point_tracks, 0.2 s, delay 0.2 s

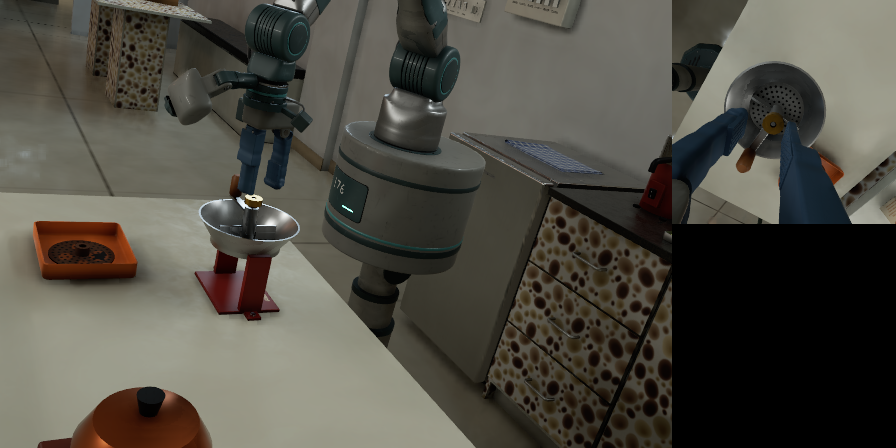R -142 -63 1137, -22 91 35, -66 12 -74, 45. Camera 580, 22 -91 -35
0: (261.5, 113.6, 1.096)
1: (262.9, 182.7, 1.161)
2: (232.9, 186.0, 1.113)

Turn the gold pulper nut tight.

0: (289.6, 87.8, 1.133)
1: (281.8, 161.0, 1.182)
2: (249.1, 152.9, 1.118)
